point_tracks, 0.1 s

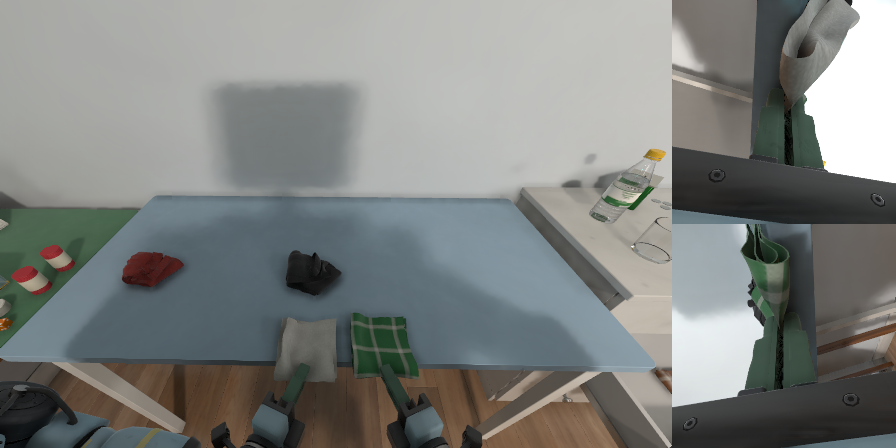R 97 287 486, -34 -45 83, 6 87 50, 2. L -64 286 487, 35 -45 82, 6 -86 -50, 3. Base. Head 0 40. Camera 1338, 0 -77 -64
0: (425.4, 447.3, 0.387)
1: (386.1, 369.7, 0.480)
2: (385.7, 376.4, 0.491)
10: (266.0, 445.0, 0.389)
11: (301.9, 368.6, 0.482)
12: (301.9, 375.4, 0.493)
base: (0.000, 0.000, 0.000)
head: (0.001, 0.698)

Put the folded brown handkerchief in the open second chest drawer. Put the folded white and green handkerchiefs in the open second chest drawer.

0: (428.8, 436.1, 0.371)
1: (387.1, 362.6, 0.472)
2: (386.8, 370.0, 0.480)
10: (263.2, 433.8, 0.374)
11: (301.3, 362.0, 0.474)
12: (301.2, 369.5, 0.482)
